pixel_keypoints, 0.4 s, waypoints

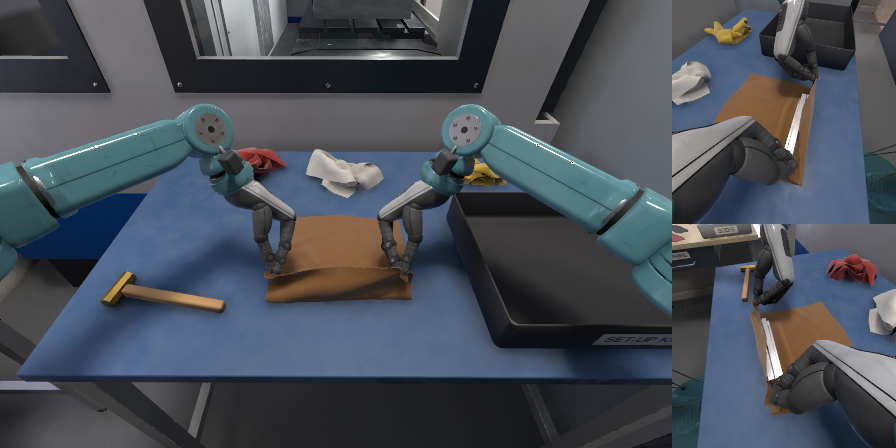R 104 66 504, 0 100 4, -71 -3 71, 0, tips 16 39 125, 21 49 125, 8 48 126. L -101 67 503, 0 100 3, -70 2 -71, 0, tips 14 -47 123, 22 -50 125, 5 -47 124. Base. Head 0 43. Camera 457, 0 -73 -68

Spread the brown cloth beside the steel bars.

R559450583564554553555553552t503532485i498480490m497490494 L441450584435554555445554553t505475487i497521489m500506496 B500500500 E500500
